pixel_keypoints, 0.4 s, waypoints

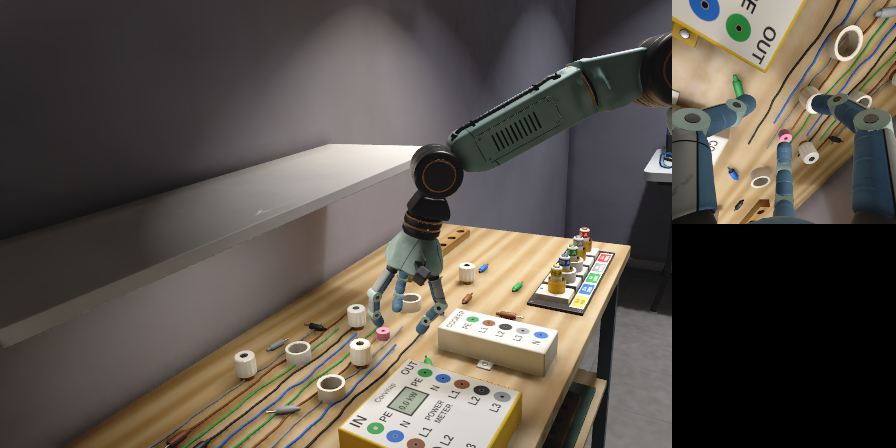R 106 153 852, -18 93 32, -83 -32 46, 63, tips 0 -40 147, 34 20 147, -34 20 147. Base. Camera 514, -9 -95 -30

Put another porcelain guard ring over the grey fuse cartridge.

R525592454512712439488667467t500500500i500500500m500500500 B500500500
